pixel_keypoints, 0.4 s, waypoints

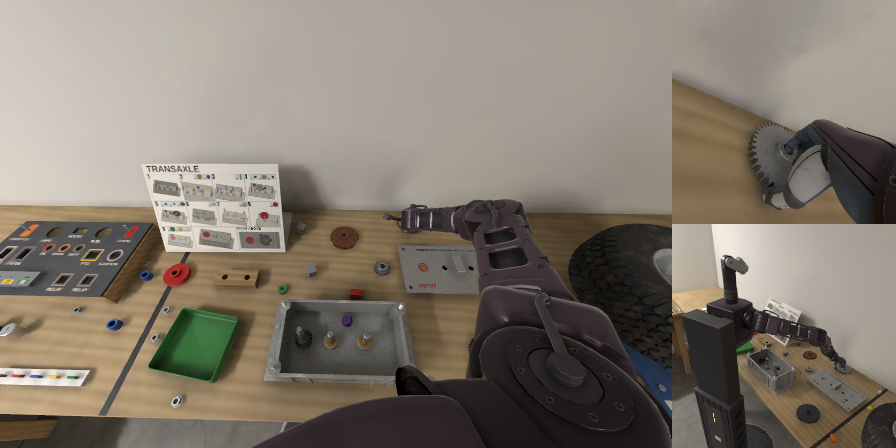R 275 7 848, 7 55 83, 51 -73 44, 30, tips 13 10 105, 13 68 105, 5 37 62, -8 34 56, -18 33 50. Base. Head -20 50. Camera 671, 0 -64 -77

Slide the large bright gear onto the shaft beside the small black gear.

R578473502569508505572496499t500506500i500495500m500500500r500500500l500500500
